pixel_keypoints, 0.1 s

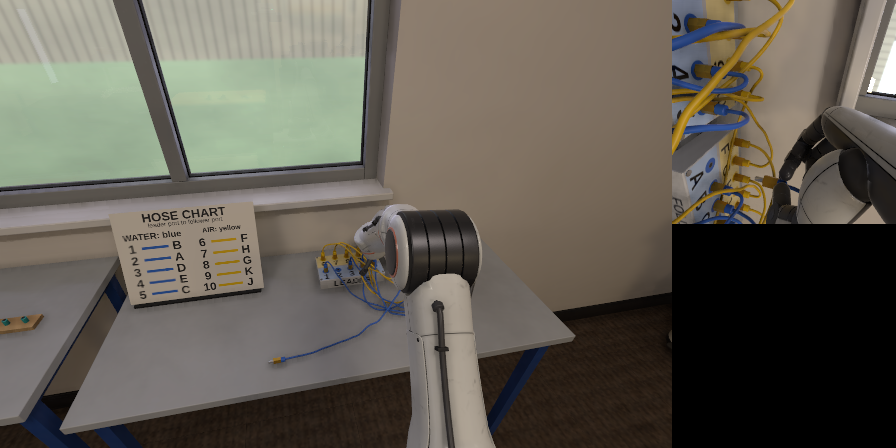R 233 46 1054, 77 23 59, -40 -54 74, 0, tips 25 51 156, 26 78 157, 9 64 89, -15 61 79, -31 59 72. Base. Camera 774, 0 -83 -56

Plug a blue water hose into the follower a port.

R542507500t504523486i504481488m500500500r500500500l501499501 B500500500
